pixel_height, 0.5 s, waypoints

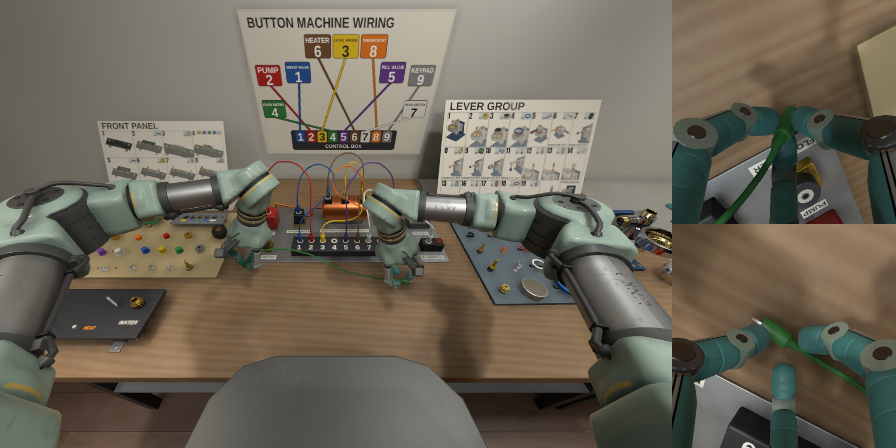R 170 522 365, 29 96 -5, -94 30 16, 23, tips 0 -20 147, 17 10 146, -17 10 147. L -226 483 382, -29 96 -3, -95 -29 -12, 9, tips 0 14 145, 10 -6 144, -10 -6 144. Base. Head 0 42. Camera 549, 0 68 73, 100 0 0

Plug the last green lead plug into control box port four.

R402278015500500501501i500500500m500500500 L247260066500500500491t500493497i487504493m513503493 B500500500 E500500
